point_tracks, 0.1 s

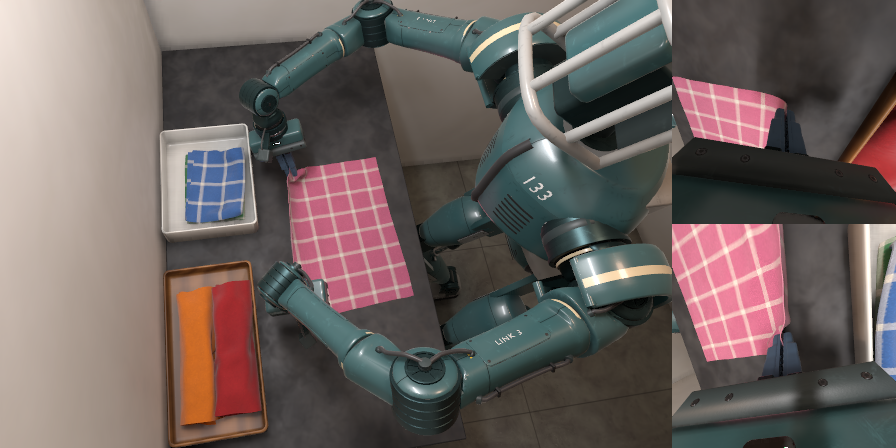R -102 -120 1172, 23 60 76, -96 25 9, 2. L -55 167 1042, 17 33 93, -98 17 12, 2. Camera 1063, 6 -42 -91
0: (272.7, 130.3, 1.081)
1: (294.5, 168.4, 1.171)
2: (285.2, 171.0, 1.173)
10: (293.2, 294.4, 0.931)
11: (302.3, 307.1, 1.044)
12: (313.0, 305.4, 1.041)

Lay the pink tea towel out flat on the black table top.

0: (269.8, 133.0, 1.084)
1: (290.2, 170.4, 1.177)
2: (281.7, 172.6, 1.179)
10: (289.7, 295.9, 0.935)
11: (298.5, 308.7, 1.048)
12: (308.2, 307.3, 1.046)
